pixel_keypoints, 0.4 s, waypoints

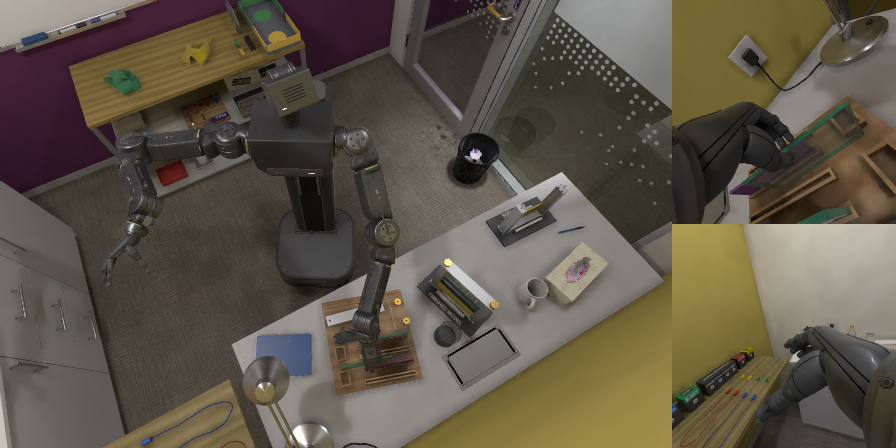R -562 143 1048, 26 96 12, -86 29 -41, 81, tips 13 -10 103, 18 89 104, 3 90 105, -11 90 102, -24 88 86. L 109 482 1354, 3 46 88, -22 -86 46, 14, tips 12 -26 105, 19 -52 106, 5 -53 105, -9 -33 55, -18 -32 50. Base. Camera 2291, -2 -43 -90

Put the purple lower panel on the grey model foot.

R279514500 L532695502529699500531709504t500495500i500504500m500503500r500500500l500500500 B500500500
